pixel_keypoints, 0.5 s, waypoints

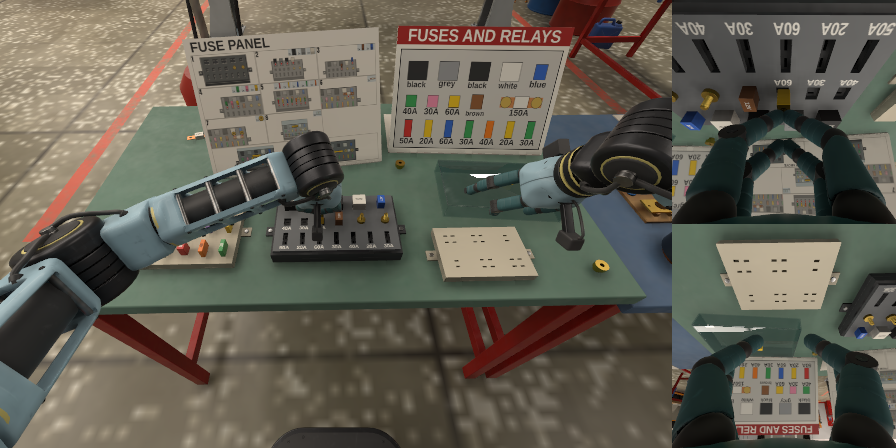R 295 -41 505, -1 14 99, -100 1 -1, 41, tips 18 -29 131, 19 29 131, -19 66 131, -19 -66 131. L -34 -46 620, -1 14 99, -100 1 -2, 0, tips 19 6 131, 19 -7 132, -19 -5 130, -19 5 131. Base. Head 0 52. Camera 541, 0 -62 -78

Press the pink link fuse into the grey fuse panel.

R728431500t500499500i500500500m500500500r500500500 L480439500478464500488464500t500471480i500541465m500538467r500462467 B500500500
